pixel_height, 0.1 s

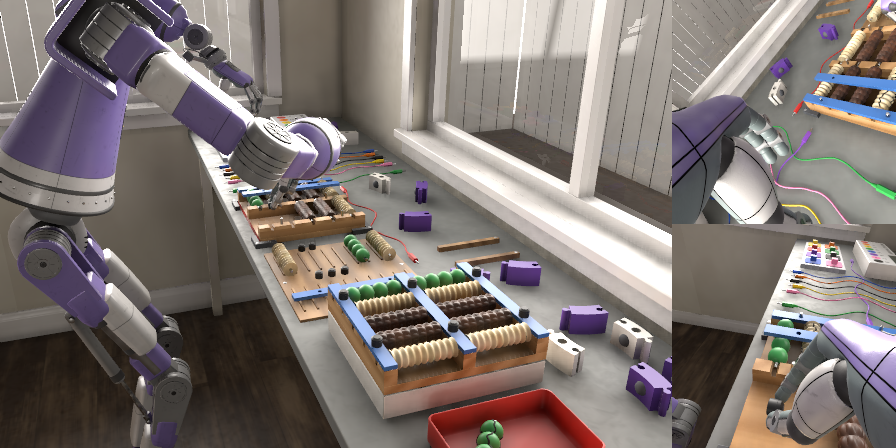R -146 538 1401, -45 89 -9, -20 0 98, 3, tips 15 33 124, 16 58 125, 7 44 65, -10 41 57. L -266 415 1755, 0 100 0, -98 0 20, 61, tips 15 -9 124, 21 -85 125, 4 -85 125, -12 -85 122. Base. Camera 611, 0 39 92, 100 1 0

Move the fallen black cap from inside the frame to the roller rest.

R279201076504500480497t502508498i501492498m500501499r500501499 L238112196500500500501t500501500i500500500m500499499r500501501
